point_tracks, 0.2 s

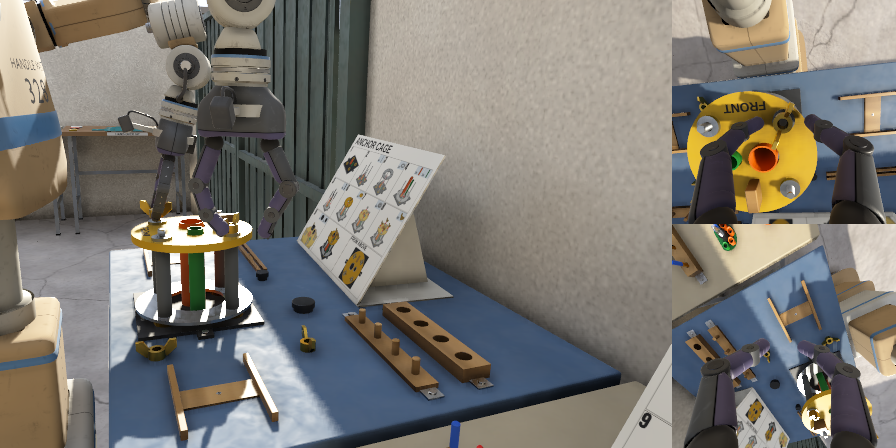R -102 0 592, -3 97 25, -99 -6 9, 32, tips 0 -25 146, 0 24 147. L -299 -27 897, -27 95 14, -32 -23 92, 47, tips 0 32 146, 0 -32 146. Base. Camera 367, 3 -97 -24
0: (240.7, 111.8, 0.562)
1: (265.3, 224.2, 0.589)
2: (219.0, 221.6, 0.594)
3: (0.000, -0.025, 0.146)
4: (0.000, 0.024, 0.147)
10: (172.1, 137.1, 0.880)
11: (155.6, 203.2, 0.928)
12: (156.0, 211.3, 0.866)
13: (0.000, 0.032, 0.146)
14: (0.000, -0.032, 0.146)
base: (0.000, 0.000, 0.000)

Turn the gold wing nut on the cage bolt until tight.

0: (240.7, 111.9, 0.562)
1: (265.3, 224.3, 0.589)
2: (219.0, 221.7, 0.594)
10: (168.2, 135.4, 0.874)
11: (160.9, 202.7, 0.929)
12: (149.7, 209.8, 0.863)
